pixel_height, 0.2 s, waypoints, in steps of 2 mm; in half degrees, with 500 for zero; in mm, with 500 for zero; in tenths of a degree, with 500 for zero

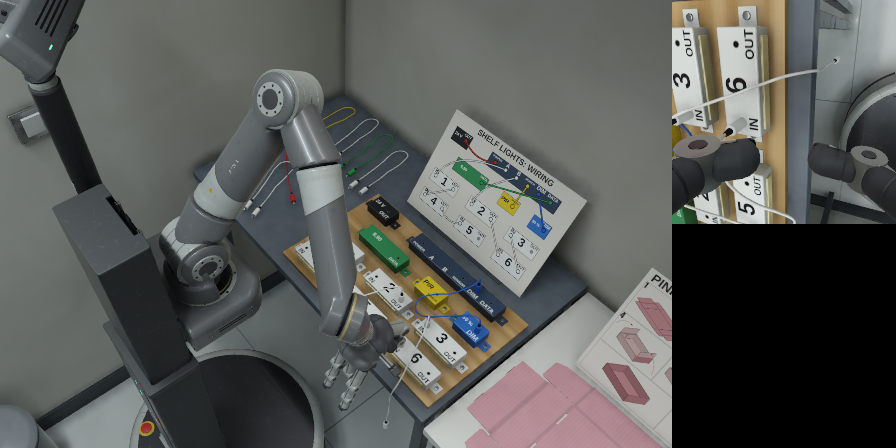R 94 1236 668, 30 93 20, -76 36 -53, 30, tips 0 -28 158, 30 125 157, 0 26 160, -30 124 157. Base. Camera 2187, 0 76 64, 100 0 0

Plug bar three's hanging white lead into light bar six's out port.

R379360474510515500499t500500500i500501499m500500500 B500500500
